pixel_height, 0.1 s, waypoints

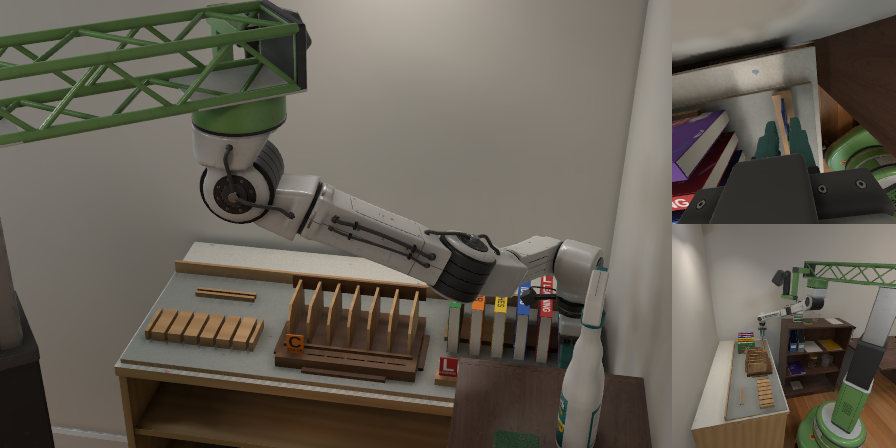R 443 1169 1567, -1 100 0, -19 0 -98, 17. Base. Camera 1260, 0 48 88, 100 0 0

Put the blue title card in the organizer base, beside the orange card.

R565370074500497499500 B500500500
